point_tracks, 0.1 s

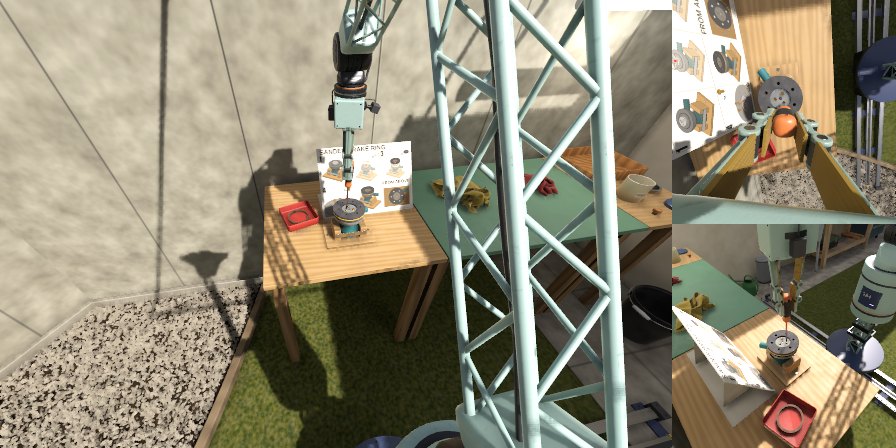R 39 -182 895, 0 74 67, -9 67 -74, 31. Base. Camera 778, 0 -74 -67
0: (347.8, 134.6, 0.814)
1: (347.1, 165.1, 0.914)
2: (346.3, 173.0, 0.876)
base: (0.000, 0.000, 0.000)

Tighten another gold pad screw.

0: (347.9, 134.4, 0.813)
1: (345.8, 167.3, 0.901)
2: (347.7, 170.4, 0.886)
